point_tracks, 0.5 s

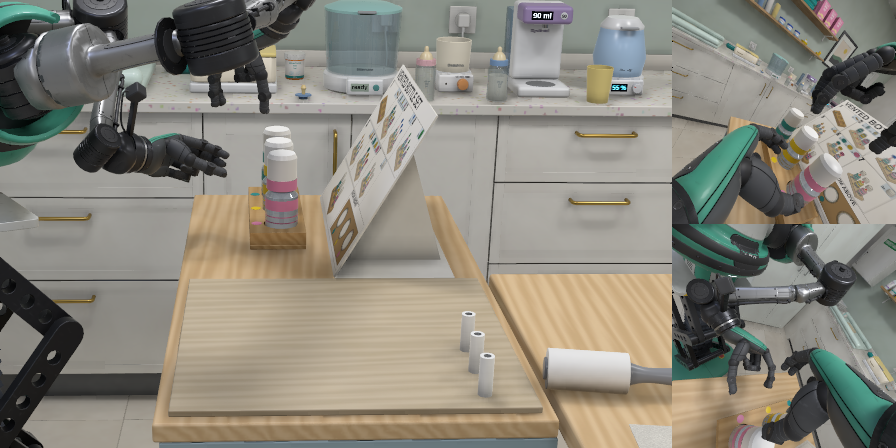R -157 -201 1845, 0 94 33, -84 -18 52, 80, tips 15 -1 124, 24 94 125, 6 94 125, -10 40 66, -21 39 59. L -195 -99 1875, 92 34 20, 9 32 -94, 66, tips 15 -6 124, 24 -87 126, 7 -88 125, -10 -40 66, -22 -39 59. Base. Camera 642, 2 -95 -32
0: (238.0, 28.0, 1.805)
1: (264.0, 104.9, 1.819)
2: (216.2, 97.2, 1.871)
3: (0.015, -0.001, 0.124)
4: (0.024, 0.094, 0.125)
5: (0.006, 0.094, 0.125)
6: (-0.010, 0.040, 0.066)
7: (-0.021, 0.039, 0.059)
10: (150.0, 138.5, 1.851)
11: (218.0, 170.9, 1.834)
12: (218.6, 156.8, 1.916)
13: (0.015, -0.006, 0.124)
14: (0.024, -0.087, 0.126)
15: (0.007, -0.088, 0.125)
16: (-0.010, -0.040, 0.066)
17: (-0.022, -0.039, 0.059)
base: (0.000, 0.000, 0.000)

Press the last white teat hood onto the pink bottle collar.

0: (235.9, 26.4, 1.805)
1: (261.5, 103.5, 1.819)
2: (213.7, 95.5, 1.870)
6: (-0.010, 0.040, 0.065)
10: (149.2, 136.4, 1.850)
11: (217.3, 168.9, 1.833)
12: (217.7, 154.9, 1.915)
16: (-0.010, -0.040, 0.065)
17: (-0.021, -0.039, 0.059)
